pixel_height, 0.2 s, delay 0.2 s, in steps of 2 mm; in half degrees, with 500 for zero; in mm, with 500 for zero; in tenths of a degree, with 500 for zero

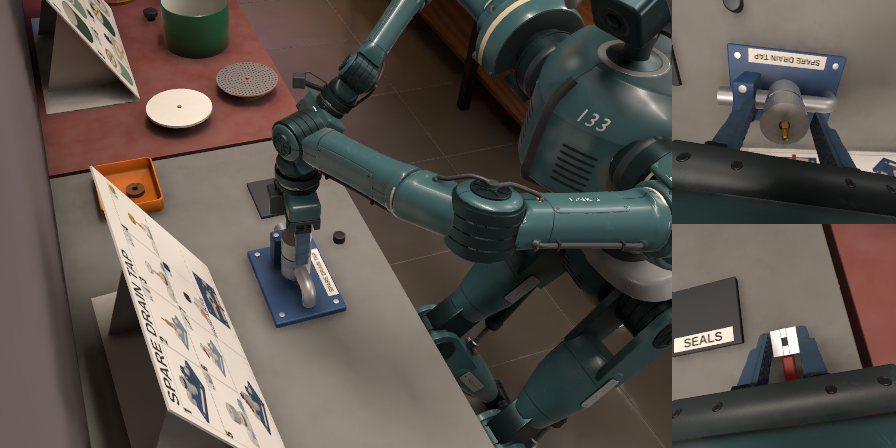R -38 916 1173, -60 77 -23, -36 0 93, 29. L -13 837 848, 1 100 0, 23 0 -97, 64. Base. Camera 1715, 4 68 73, 100 -6 0

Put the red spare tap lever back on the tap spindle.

R290148423500500500471 L305223467503496505500 B500500500
